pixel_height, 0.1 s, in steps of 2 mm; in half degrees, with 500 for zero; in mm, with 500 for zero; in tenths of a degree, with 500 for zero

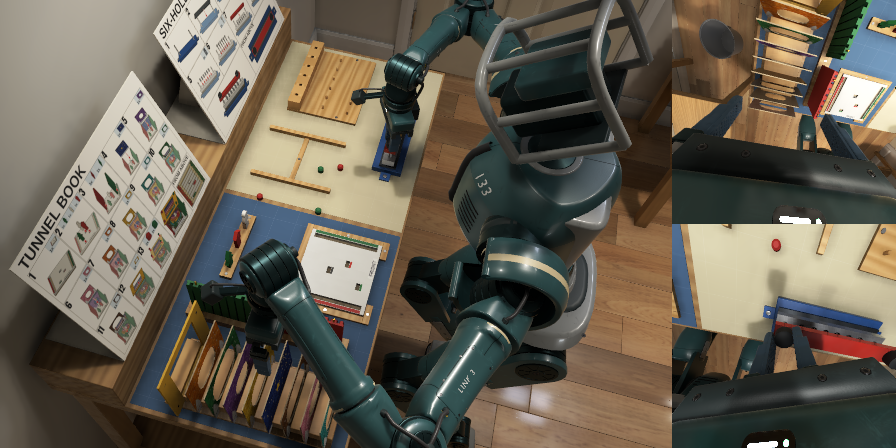R 171 1170 972, 0 100 -1, -19 1 98, 24. L -54 984 425, 1 100 0, 26 0 97, 110. Base. Camera 2067, 3 84 54, 100 -4 0

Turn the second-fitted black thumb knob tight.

R391140449499542499476 L275332542 B500500500
